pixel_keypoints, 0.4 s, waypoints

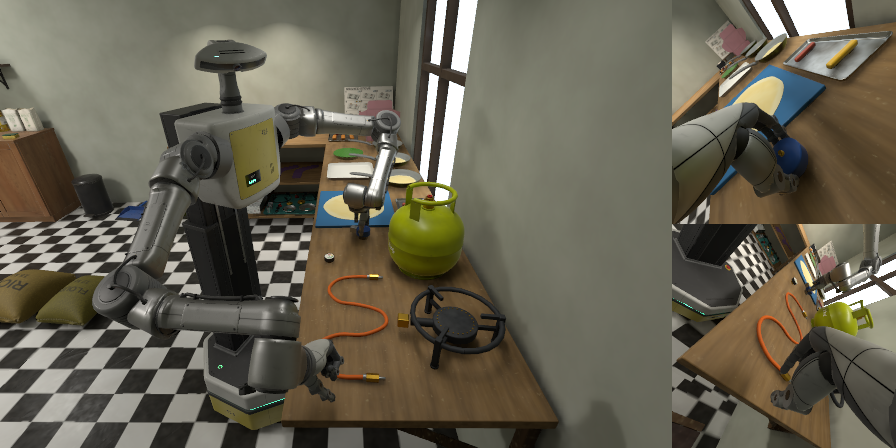R -11 340 712, 43 81 40, 11 -49 87, 17, tips 15 27 134, 16 74 136, 7 47 80, -11 44 71. L 111 24 1383, 2 87 49, -22 48 -85, 49, tips 13 -17 134, 26 -82 135, 7 -82 135, -11 -44 69. Base. Camera 732, -3 -87 -49

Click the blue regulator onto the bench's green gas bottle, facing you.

R468682500493747504495728497t500500500i499500500m500500500r500500500 L526458489525503494527493485t505450482i497527493m499526491r500500495 B500500500
